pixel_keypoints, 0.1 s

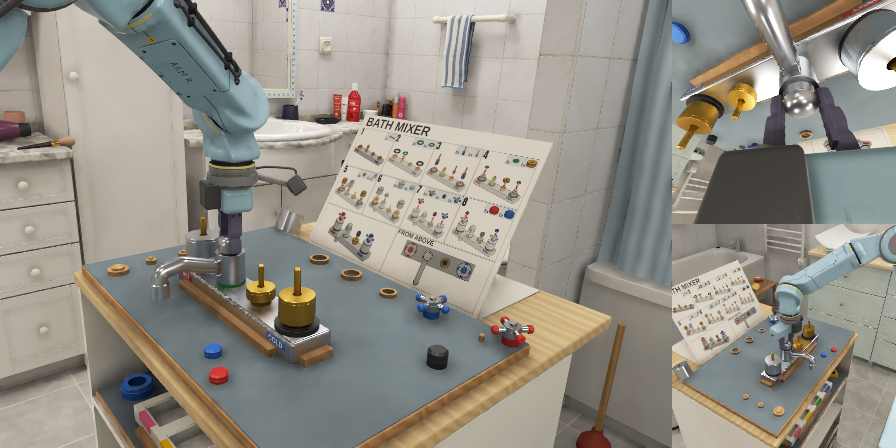R -148 29 759, -4 95 30, -49 -28 83, 33. Base. Camera 1179, 4 -95 -30

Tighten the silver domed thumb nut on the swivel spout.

R394406498396532515394525481 B500500500
